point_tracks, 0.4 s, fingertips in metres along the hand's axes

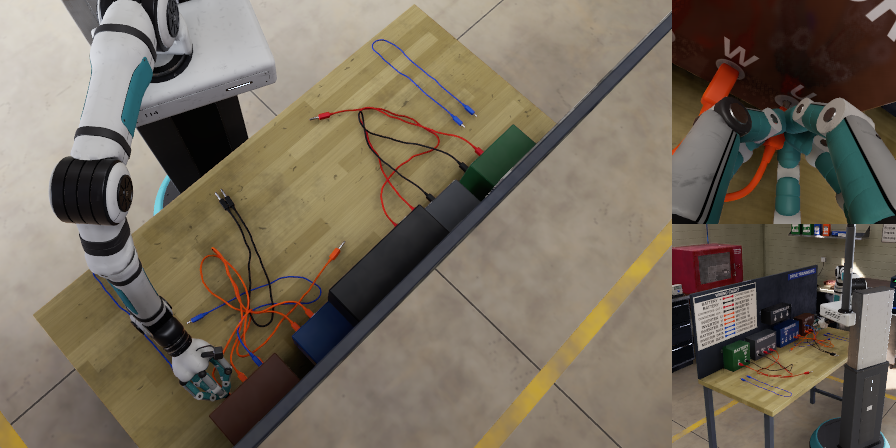R -264 387 1227, 52 76 38, -84 54 6, 5, tips 0 -8 144, 9 -2 144, 4 8 144, -5 14 145, -13 -9 145. Base. Camera 1351, 4 -31 -95
0: (188.9, 355.1, 1.182)
1: (225.8, 387.0, 1.226)
2: (216.9, 392.6, 1.228)
3 thumb: (0.000, -0.008, 0.144)
4 index: (0.009, -0.002, 0.144)
5 middle: (0.004, 0.008, 0.144)
6 ring: (-0.005, 0.014, 0.145)
7 little: (-0.013, -0.009, 0.145)
base: (0.000, 0.000, 0.000)

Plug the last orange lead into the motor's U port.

0: (193.4, 360.5, 1.179)
1: (231.4, 391.6, 1.223)
2: (220.3, 398.7, 1.224)
3 thumb: (0.000, 0.008, 0.132)
4 index: (-0.016, 0.005, 0.124)
5 middle: (-0.010, -0.014, 0.124)
6 ring: (0.008, -0.011, 0.125)
7 little: (0.014, 0.006, 0.124)
